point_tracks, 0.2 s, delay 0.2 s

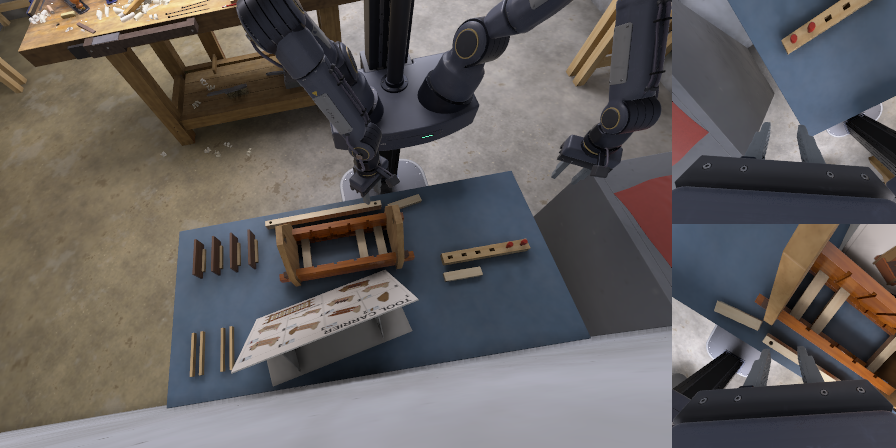R 107 -87 918, 17 48 86, -67 70 -25, 38. L 612 -127 823, 10 41 91, -89 -37 27, 38. Base. Camera 947, -10 -41 -90
0: (367.6, 168.3, 0.814)
1: (377.1, 187.3, 0.925)
2: (364.6, 200.4, 0.910)
10: (594.5, 146.7, 0.714)
11: (553.1, 171.7, 0.831)
12: (576.8, 178.9, 0.815)
base: (0.000, 0.000, 0.000)

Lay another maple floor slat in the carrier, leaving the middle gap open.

0: (398.2, 164.2, 0.845)
1: (398.0, 179.3, 0.964)
2: (396.0, 195.3, 0.941)
10: (594.8, 146.9, 0.714)
11: (553.4, 171.9, 0.831)
12: (577.0, 179.1, 0.816)
